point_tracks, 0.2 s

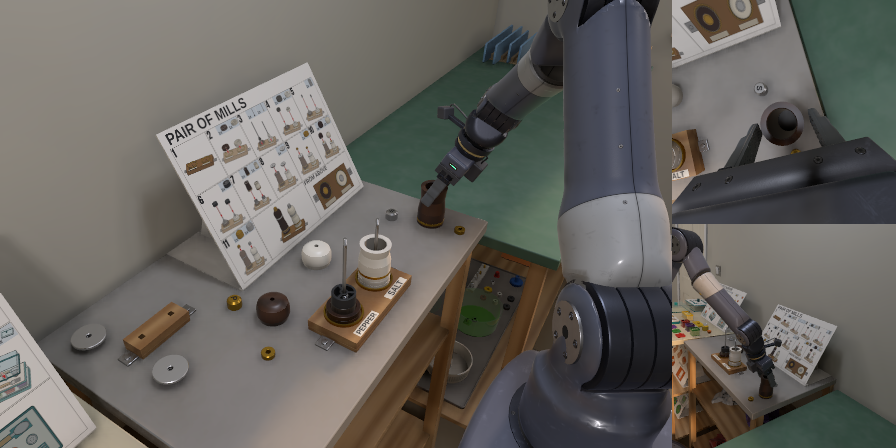R 203 -67 1083, -37 60 71, 55 -48 69, 69. Base. Camera 648, 1 -82 -58
0: (468.1, 148.5, 0.998)
1: (425.9, 199.6, 1.052)
2: (444.4, 180.6, 1.113)
base: (0.000, 0.000, 0.000)

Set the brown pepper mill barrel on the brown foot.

0: (467.7, 148.4, 0.997)
1: (429.9, 195.0, 1.066)
2: (440.0, 184.5, 1.099)
